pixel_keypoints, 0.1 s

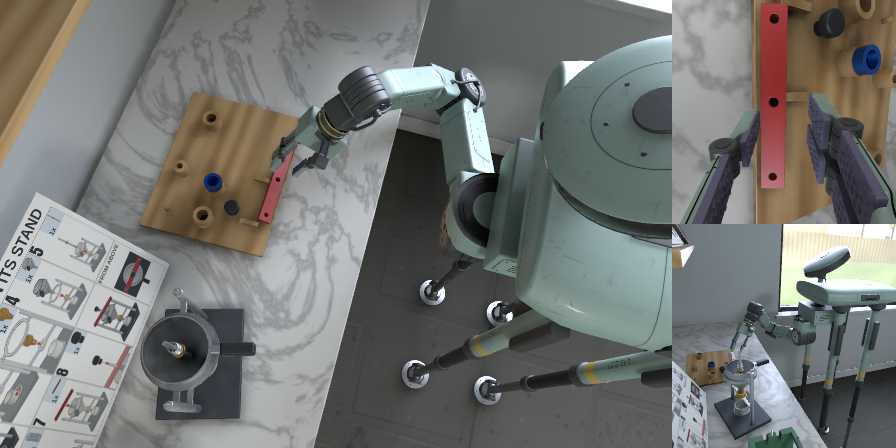R -95 -120 1065, -58 39 71, -81 -38 -45, 38. Base. Camera 1045, 5 -34 -94

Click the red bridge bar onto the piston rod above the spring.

R476360497462419500435401505 B500500500
